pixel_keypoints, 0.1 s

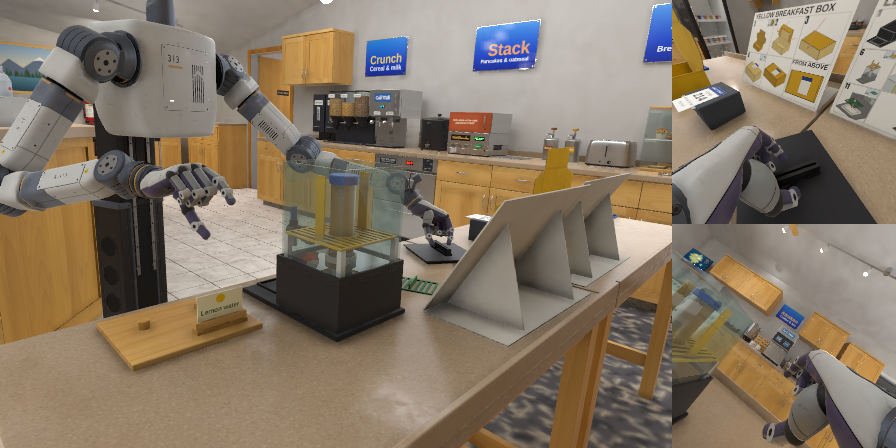R -200 -15 749, 63 75 -20, 60 -64 -48, 48, tips 15 4 124, 15 90 126, 6 44 74, -10 40 66, -22 39 60. L 318 52 1365, 8 94 -33, -97 1 -23, 24, tips 15 -19 124, 15 -73 125, 6 -44 74, -10 -40 66, -21 -39 59. Camera 1174, 4 -97 -23

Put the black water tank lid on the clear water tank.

R340409500372504498389467502t500500500i500500500m500500500r500500500l500500500 L597472500598527501608527499t500498500i500501500m501500500r499500500l500500500
